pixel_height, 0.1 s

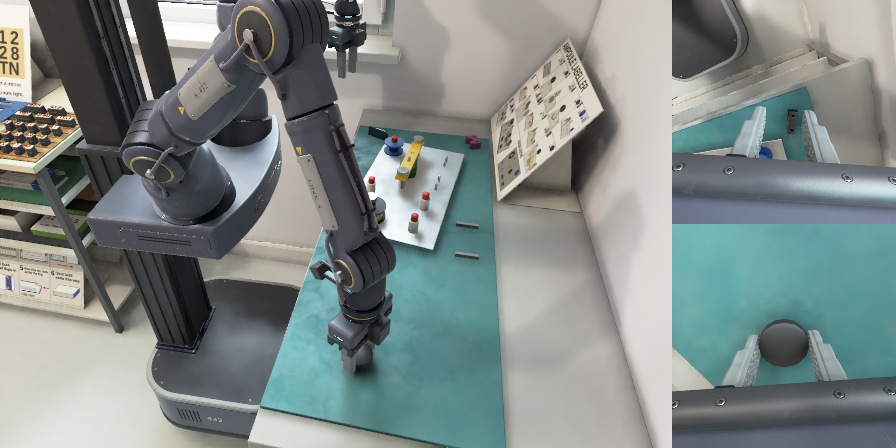R 37 683 453, 0 100 0, 62 0 79, 47. L 29 525 1245, 0 100 -1, 61 0 79, 36. Base. Camera 714, 0 66 75, 100 0 0

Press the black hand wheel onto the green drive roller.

R358353030500500500490 B500500500
